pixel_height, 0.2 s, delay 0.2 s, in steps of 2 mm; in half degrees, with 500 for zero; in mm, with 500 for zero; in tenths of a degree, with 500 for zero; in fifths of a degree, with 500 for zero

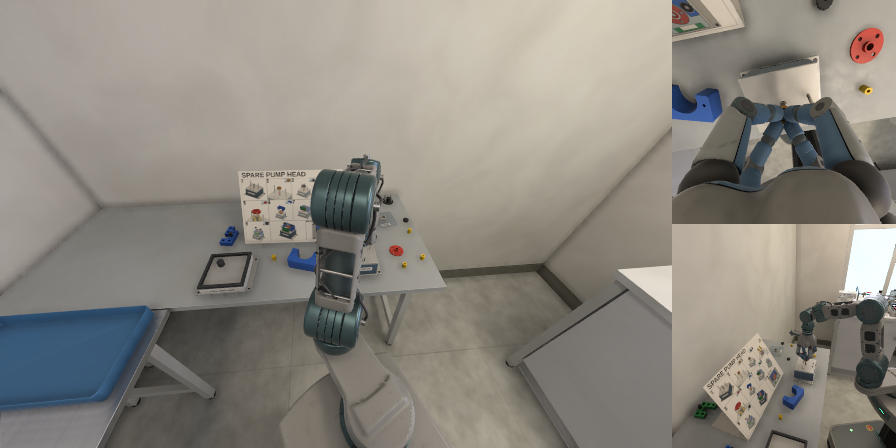R 86 570 563, 0 100 0, 62 0 -79, 8, tips 0 -14 155, 12 0 155, 0 13 155, -14 0 155. Base. Head -28 41. Camera 1555, 0 66 76, 100 0 0

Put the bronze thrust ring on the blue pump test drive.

R359242488500500500492t500505497i491500495m500491495r509500495
